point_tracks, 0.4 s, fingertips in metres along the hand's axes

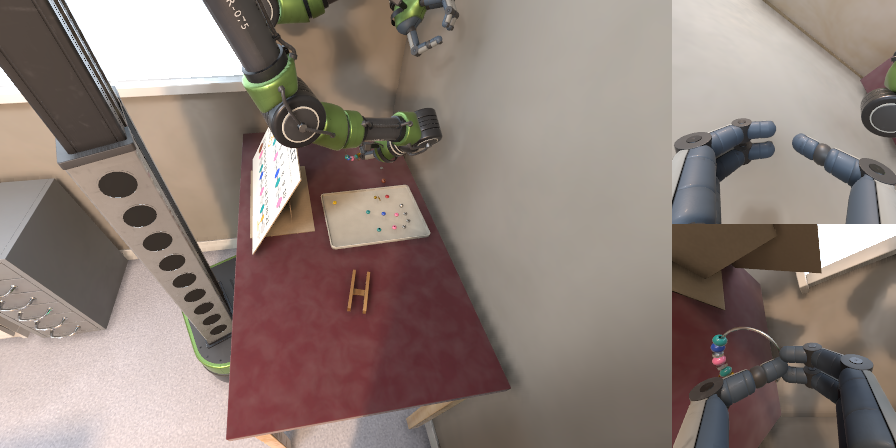R 63 -264 925, -64 -43 64, 8 -86 -50, 0, tips 0 -5 128, 12 5 131, -12 4 131. L 244 -419 688, 60 70 -40, -43 70 58, 16, tips 0 17 129, 12 -16 130, -12 -16 130. Base. Camera 732, 2 -64 -77
0: (386.2, 145.2, 0.848)
1: (356.0, 137.7, 0.930)
2: (356.7, 130.9, 0.920)
3 thumb: (0.000, -0.005, 0.128)
4 index: (0.012, 0.005, 0.131)
5 middle: (-0.012, 0.004, 0.131)
10: (407.8, 10.4, 0.735)
11: (440.2, 41.7, 0.698)
12: (450.4, 24.8, 0.677)
13 thumb: (0.000, 0.017, 0.129)
14 index: (0.012, -0.016, 0.130)
15 middle: (-0.012, -0.016, 0.130)
base: (0.000, 0.000, 0.000)

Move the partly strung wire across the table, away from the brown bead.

0: (386.2, 145.2, 0.848)
1: (355.9, 137.7, 0.930)
2: (356.7, 130.9, 0.920)
3 thumb: (0.000, -0.003, 0.127)
4 index: (0.012, 0.002, 0.129)
5 middle: (-0.012, 0.001, 0.129)
10: (407.7, 10.4, 0.735)
11: (440.1, 41.7, 0.698)
12: (450.3, 24.8, 0.677)
base: (-0.031, -0.021, -0.213)
